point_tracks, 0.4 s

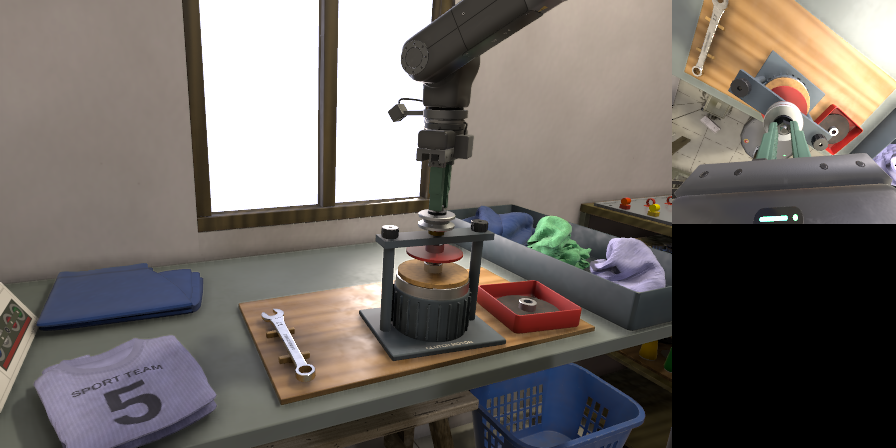R 173 -37 774, -1 96 27, 53 -22 82, 17. Base. Camera 423, 2 -96 -28
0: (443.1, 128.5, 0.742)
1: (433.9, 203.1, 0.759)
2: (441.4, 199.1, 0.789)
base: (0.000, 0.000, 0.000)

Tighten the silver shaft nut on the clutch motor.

0: (442.7, 128.3, 0.740)
1: (437.0, 204.3, 0.749)
2: (437.6, 197.7, 0.797)
